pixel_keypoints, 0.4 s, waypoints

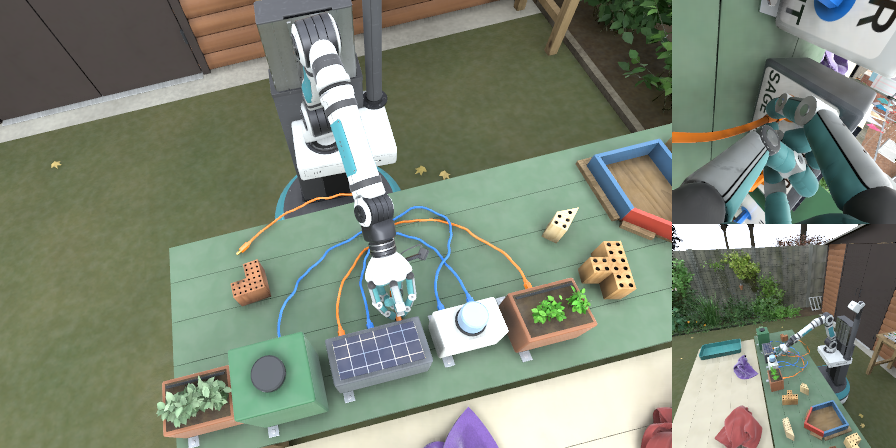R 142 209 973, 23 96 16, -52 27 -81, 32, tips 0 30 96, 2 -15 144, 16 22 108, -15 -3 144, 16 4 113. Base. Camera 1028, -10 -47 -88

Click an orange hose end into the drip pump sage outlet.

R549562502563630496557640509t500498505i494517495m500501500r517500496l503502494 B500500500
